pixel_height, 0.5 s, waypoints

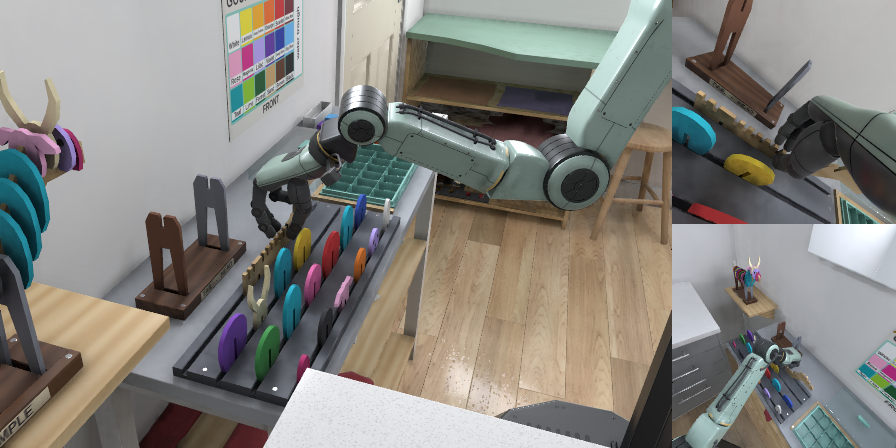R -76 546 932, -2 100 9, -94 -5 34, 14, tips 20 39 148, 31 73 150, 8 73 150, -13 48 79. Base. Camera 580, 2 50 87, 100 -3 0

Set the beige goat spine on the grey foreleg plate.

R281232023500500500499t500500500i500499500m500500500r500500500 B501500500
